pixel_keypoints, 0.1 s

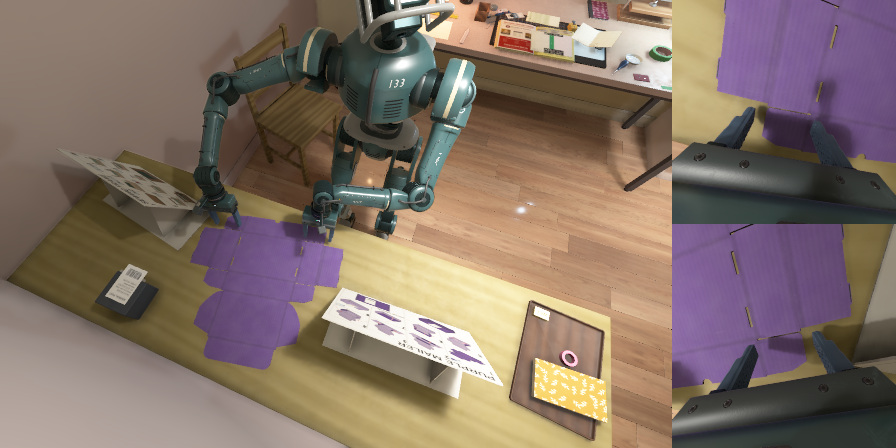R -396 -8 1099, 6 69 73, -98 -10 17, 77. L -64 41 1068, -12 65 75, -98 -20 2, 78. Base. Camera 1007, -2 -45 -89

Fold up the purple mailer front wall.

R382462516404500516383497514 L484486516470515514494522514
